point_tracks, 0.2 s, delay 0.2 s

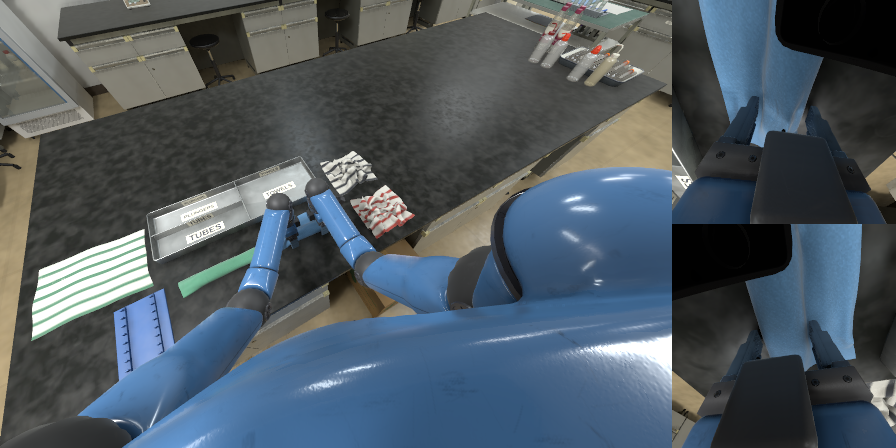R -64 1 928, 0 52 86, -47 -76 45, 69. L -178 53 897, 0 51 86, 47 76 -45, 69. Base. Head -21 59. Camera 1590, 0 -51 -86
0: (317.7, 206.5, 0.825)
1: (324.3, 231.6, 0.908)
2: (314.9, 215.3, 0.948)
10: (284.7, 220.7, 0.794)
11: (294.8, 245.2, 0.877)
12: (286.4, 227.9, 0.917)
base: (0.000, 0.000, 0.000)
head: (-0.372, 1.030)

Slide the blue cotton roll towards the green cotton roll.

0: (317.6, 206.8, 0.826)
1: (323.8, 230.8, 0.911)
2: (315.4, 216.4, 0.946)
10: (284.7, 220.9, 0.794)
11: (294.6, 244.9, 0.877)
12: (286.6, 228.5, 0.915)
